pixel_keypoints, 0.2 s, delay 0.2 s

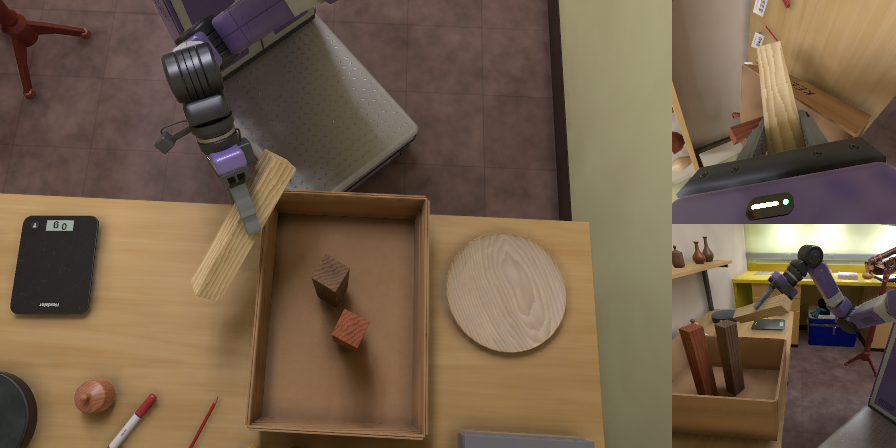R -153 -8 923, 22 82 53, -41 -42 81, 48. Camera 1925, -1 -25 -97

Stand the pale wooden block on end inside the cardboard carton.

R410393463443495468441470463
